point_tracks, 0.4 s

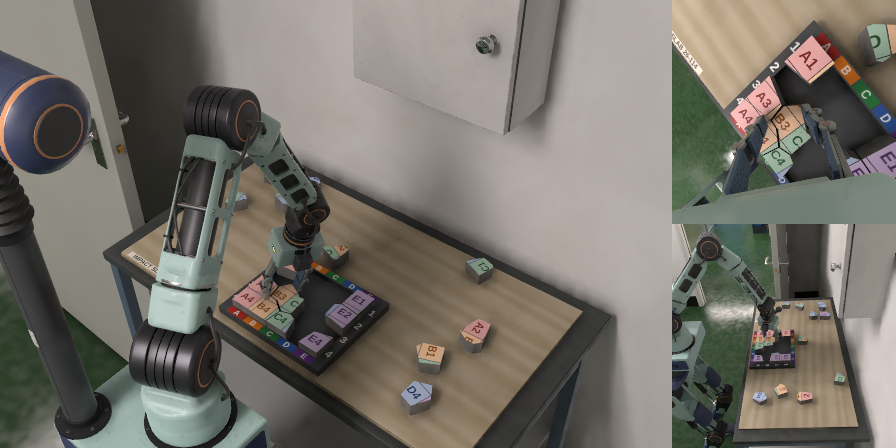R -114 133 1704, -23 61 76, 90 -18 41, 62. Base. Camera 2094, -3 -76 -65
0: (291.9, 252.3, 1.613)
1: (263.7, 289.1, 1.687)
2: (299.2, 281.1, 1.721)
base: (0.000, 0.000, 0.000)

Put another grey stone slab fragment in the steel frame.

0: (294.3, 248.0, 1.600)
1: (266.2, 284.5, 1.676)
2: (302.5, 277.6, 1.707)
